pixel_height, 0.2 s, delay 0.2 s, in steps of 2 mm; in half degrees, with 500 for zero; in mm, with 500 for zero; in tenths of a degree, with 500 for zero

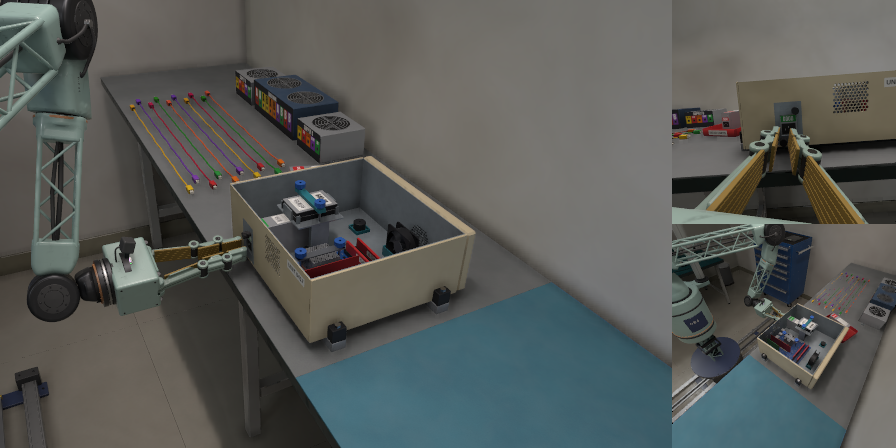R -181 667 974, 87 1 49, 48 21 -85, 19. Base. Camera 1512, 2 52 85, 100 -5 0

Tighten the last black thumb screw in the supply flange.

R230248422436499463500 B500500500
